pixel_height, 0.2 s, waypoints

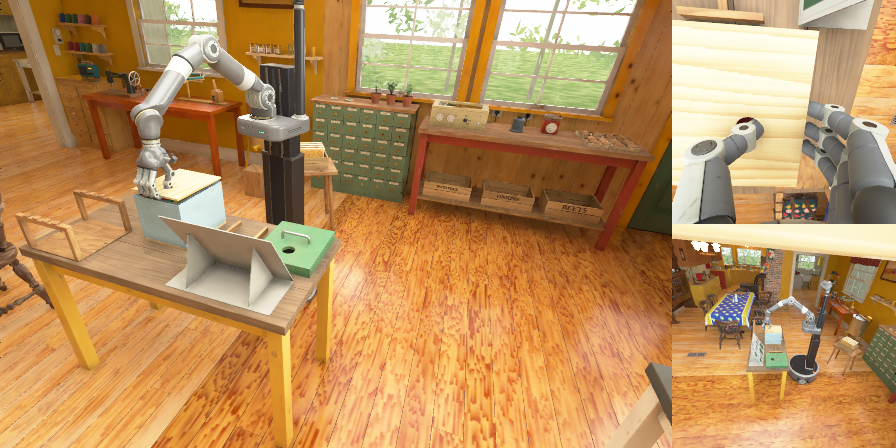R -673 607 1294, -2 100 -5, -35 -5 -94, 50, tips 0 -38 175, 30 36 178, 0 36 178, -30 35 178. Base. Camera 844, 2 49 87, 100 -4 0

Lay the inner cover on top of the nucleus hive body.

R159191228501501499485t500526492i500486497m500486497r500486497 B500500500
